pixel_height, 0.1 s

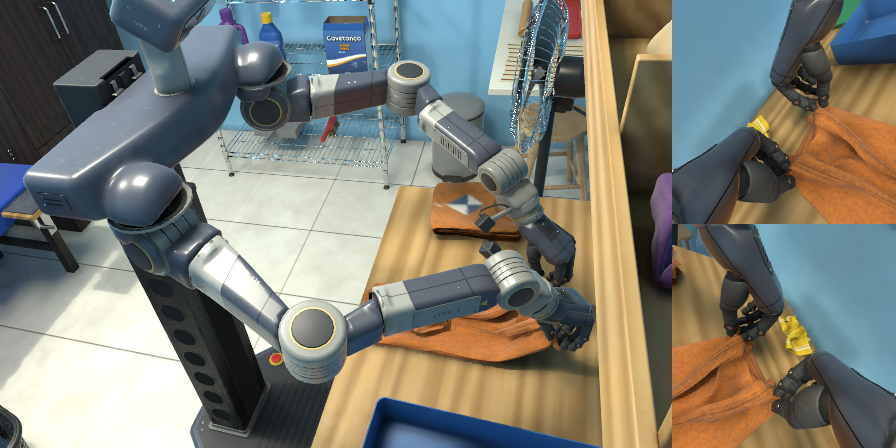R 284 833 619, 2 100 0, 94 -2 33, 0, tips 17 40 125, 22 55 126, 8 52 127, -13 47 122, -28 48 109. L 301 838 744, 1 100 0, -72 1 69, 1, tips 16 -41 125, 21 -58 125, 4 -55 126, -12 -50 122, -27 -52 110. Base. Camera 922, -8 65 76, 99 12 0

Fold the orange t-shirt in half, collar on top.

R552329097500500500501t504539477i497478489m497486492r500500500l500500500 L542278091500500500499t502477490i499511496m501509496r500499500l500500500 B500500500
